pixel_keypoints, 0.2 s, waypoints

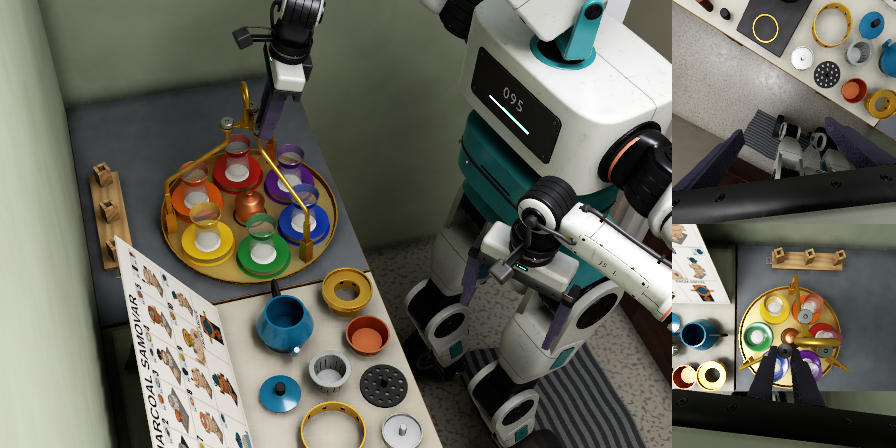R -127 -174 1552, -28 65 71, -17 -76 63, 22. L 261 143 1330, -5 65 76, -83 -45 33, 128. Base. Camera 1352, 5 -64 -76

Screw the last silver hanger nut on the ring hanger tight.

R442286492426360503430350494 L686567500 B500500500
